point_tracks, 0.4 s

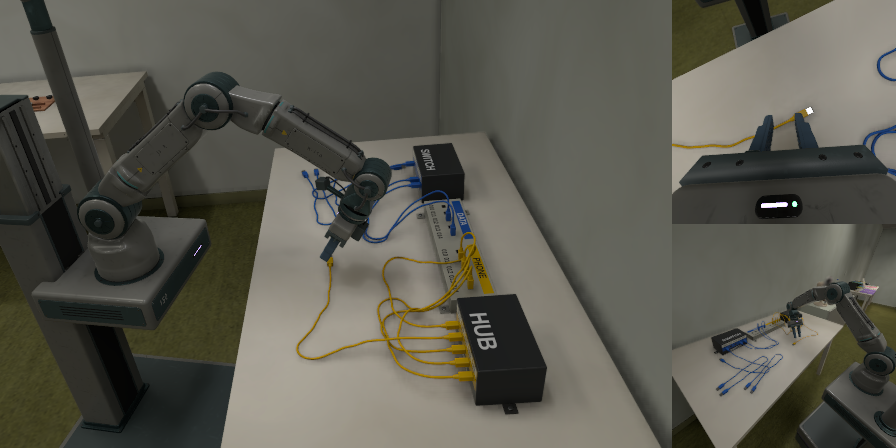R -15 60 1311, -40 67 62, 35 -52 78, 30. Base. Camera 816, -8 -84 -54
0: (350.1, 213.2, 1.237)
1: (324.1, 255.7, 1.292)
2: (332.1, 243.4, 1.331)
base: (0.000, 0.000, 0.000)

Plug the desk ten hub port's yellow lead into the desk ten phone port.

0: (346.5, 225.5, 1.219)
1: (319.2, 253.7, 1.305)
2: (336.1, 244.5, 1.332)
